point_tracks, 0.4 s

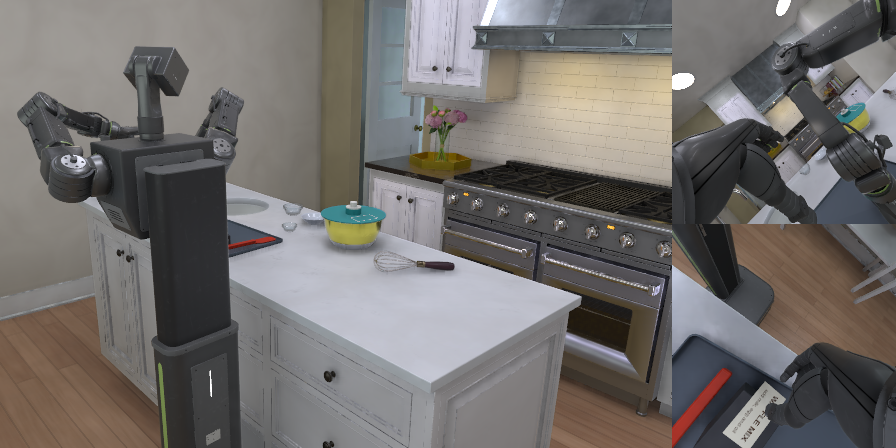R -489 30 2091, 51 63 58, -63 74 -25, 19, tips 13 17 104, 13 61 105, 5 37 63, -8 34 55, -18 32 50. L -633 -255 2013, 50 70 51, -72 66 -22, 81, tips 13 11 103, 18 -89 104, 3 -90 105, -10 -89 102, -24 -88 86. Base. Camera 711, 2 -96 -29
0: (173.8, 209.6, 2.021)
1: (200.3, 227.4, 2.096)
2: (192.6, 235.6, 2.087)
3: (0.013, 0.017, 0.104)
4: (0.013, 0.061, 0.105)
5: (0.005, 0.037, 0.063)
6: (-0.008, 0.034, 0.055)
7: (-0.018, 0.032, 0.050)
10: (124.9, 120.2, 1.953)
11: (137.2, 157.6, 2.002)
12: (160.4, 138.7, 2.024)
13: (0.013, 0.011, 0.103)
14: (0.018, -0.089, 0.104)
15: (0.003, -0.090, 0.105)
16: (-0.010, -0.089, 0.102)
17: (-0.024, -0.088, 0.086)
base: (0.000, 0.000, 0.000)

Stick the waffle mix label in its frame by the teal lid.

0: (177.5, 212.9, 2.031)
1: (203.7, 230.5, 2.107)
2: (196.1, 238.7, 2.097)
3: (0.012, 0.018, 0.104)
7: (-0.018, 0.033, 0.050)
10: (125.1, 120.1, 1.953)
11: (137.3, 157.5, 2.002)
12: (160.6, 138.7, 2.024)
14: (0.018, -0.089, 0.105)
15: (0.004, -0.089, 0.105)
16: (-0.010, -0.090, 0.102)
17: (-0.023, -0.087, 0.086)
